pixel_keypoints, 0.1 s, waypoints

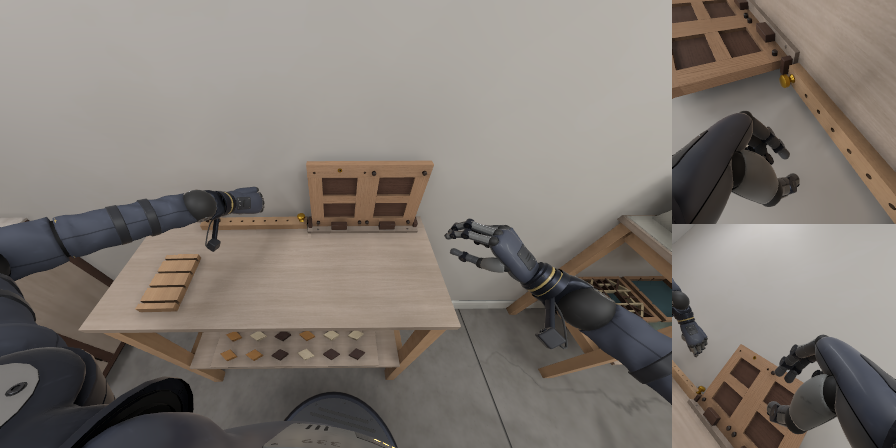R 258 42 489, -62 -11 78, -36 -85 -40, 32, tips 15 24 124, 24 70 125, 6 70 126, -10 40 66, -22 39 60. L -275 -66 731, -32 -18 93, -95 4 -31, 11, tips 15 -29 124, 15 -65 126, 6 -44 74, -10 -41 66, -22 -39 60. Base. Head 12 47. Camera 617, 0 -68 -73

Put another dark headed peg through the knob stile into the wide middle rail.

R687545501619540499615515504t500501500i501500500r500500500l500500500 L390467530392474530399472526t500500500i500500500m500500500r500500499l500500500 B500500500 E501500
